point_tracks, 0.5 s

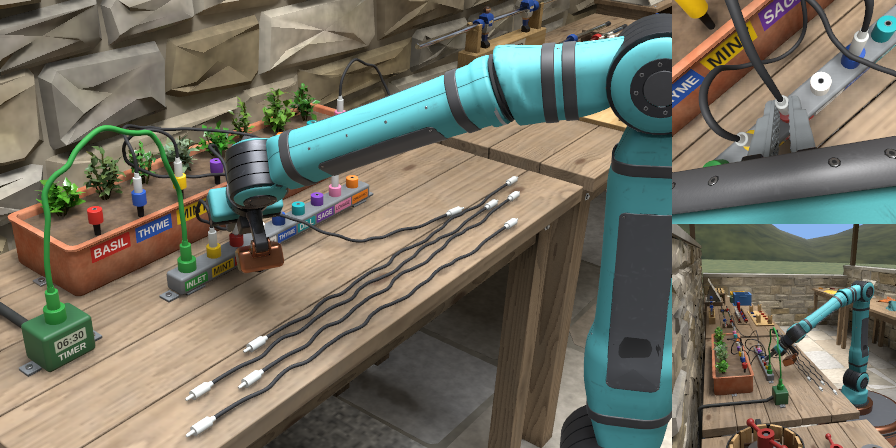R -166 -2 1406, -24 32 92, 94 -15 30, 11. Camera 1527, 1 -89 -46
0: (245.6, 197.0, 1.296)
1: (226.4, 223.4, 1.401)
2: (244.8, 220.5, 1.411)

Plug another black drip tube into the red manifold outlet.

0: (245.0, 206.8, 1.314)
1: (229.9, 235.0, 1.419)
2: (241.6, 233.2, 1.425)
